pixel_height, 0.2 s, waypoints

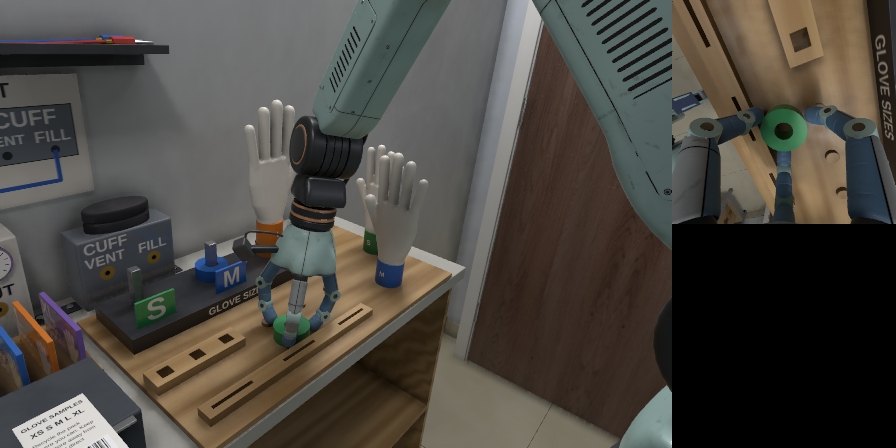R -36 394 538, -13 98 -12, 0 12 99, 52, tips 0 -34 147, 30 17 147, -30 17 147. Camera 424, 3 40 92, 100 -7 0

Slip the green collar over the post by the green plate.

R291323030500500500480t500507500i494497500m506496500
